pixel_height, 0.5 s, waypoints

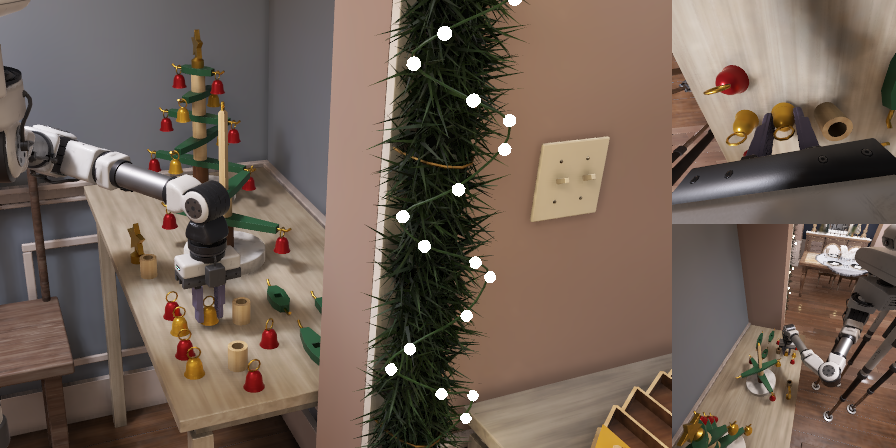R -203 775 1298, 0 100 -1, 86 0 51, 28. Base. Camera 800, 2 41 91, 100 -4 0

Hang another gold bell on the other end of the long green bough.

R215205207500546499473 B500500500
